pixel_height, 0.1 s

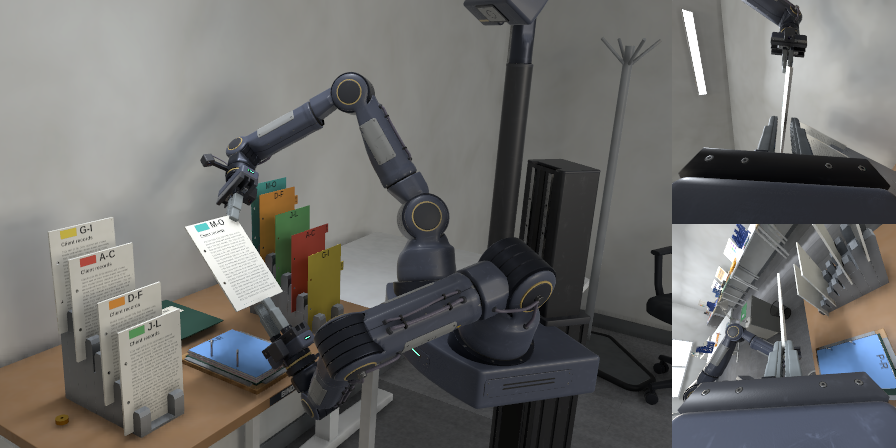R -218 396 1444, 1 50 -87, -58 71 40, 3. L -130 550 1299, -58 -71 40, -59 70 40, 18. Base. Camera 746, 1 27 96, 100 -4 0

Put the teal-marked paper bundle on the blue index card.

R232216350500500500497 L260300206499500500500 B500500500
